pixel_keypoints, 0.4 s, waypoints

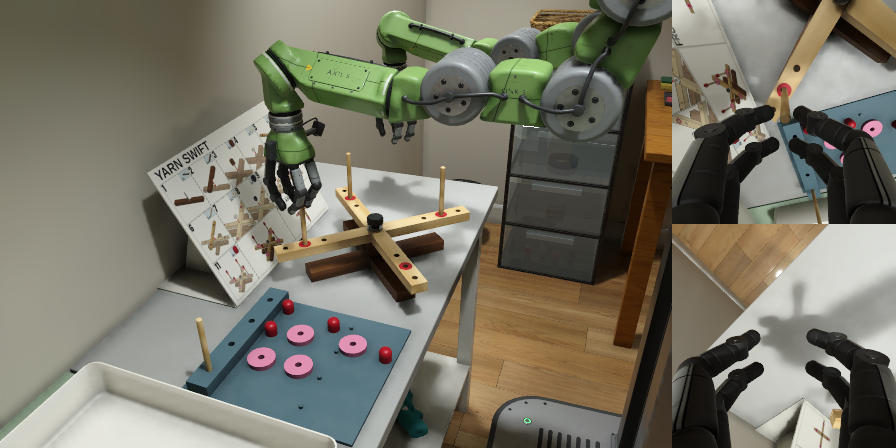R 149 -229 1525, 5 87 49, 41 43 -80, 45, tips 19 -30 147, 18 30 147, -18 30 146, -18 -30 146. L -79 -41 1138, 5 87 49, 73 31 -61, 18, tips 19 16 146, 18 -17 146, -18 -12 146, -18 13 146. Base. Camera 703, -5 -87 -49

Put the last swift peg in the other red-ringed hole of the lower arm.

R557295500550357502565371498i500500500m500500500r500499500 L439364455455461457438453458t500502500i500498500m500493501r500506501 B500500500
